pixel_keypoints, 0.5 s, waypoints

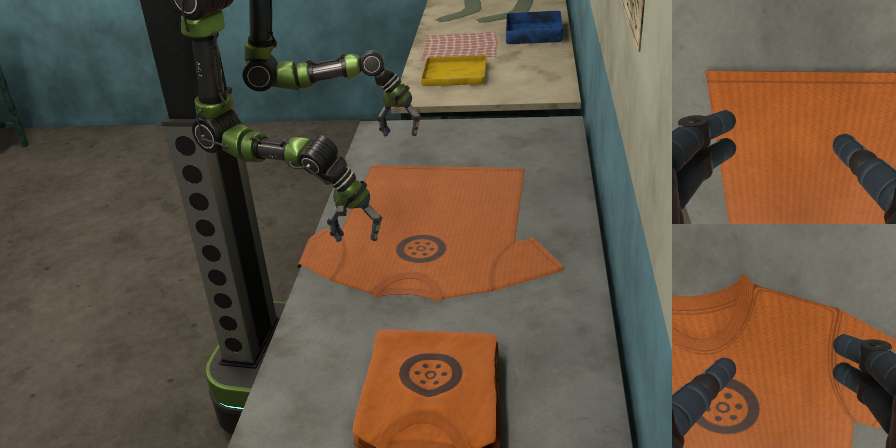R 52 26 1972, 12 85 52, -96 -4 27, 72, tips 0 -45 146, 12 44 146, -12 44 146. L 202 -295 2460, 12 85 52, 93 8 -35, 72, tips 0 46 146, 12 -44 147, -12 -44 147. Base. Camera 1202, -12 -85 -52

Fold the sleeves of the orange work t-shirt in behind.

R517500525541559524504557525t500500500i500499500m500499500 L562347520578399521553397519t500500499i500500500m500500500 B500500500
